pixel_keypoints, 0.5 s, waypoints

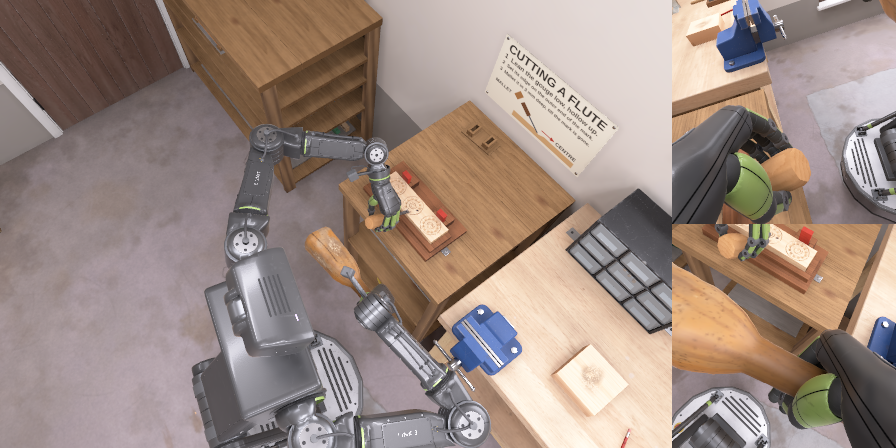R 69 209 1265, -40 39 83, 73 -42 55, 0, tips 13 50 118, 20 40 121, 5 35 117, -11 44 118, -27 46 108. L 113 -4 1434, -28 59 76, -66 -69 30, 31, tips 0 -23 122, 22 -67 125, 5 -70 125, -12 -73 122, -27 -67 109. Base. Camera 2278, -2 -42 -91

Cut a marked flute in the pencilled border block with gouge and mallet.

R547600497523621498528615498t509529483i497474481m499500501r500500500l500500500 L551458495532490493541503497t507465488i498519494m500511496r500506499l500501500
